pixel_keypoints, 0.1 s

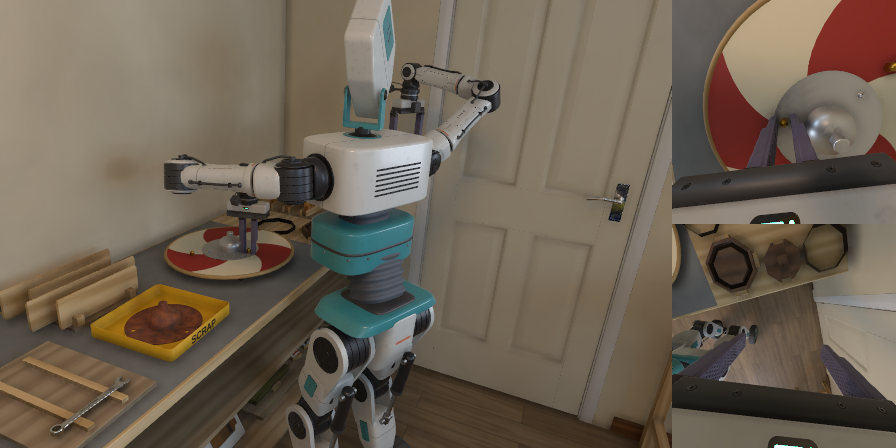R 253 -293 1771, -5 94 35, 74 -19 64, 128. L -289 85 1582, -5 94 34, -99 -10 13, 22. Base. Camera 684, 5 -94 -35

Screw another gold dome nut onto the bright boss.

L412486500405536500419538500 B500500500
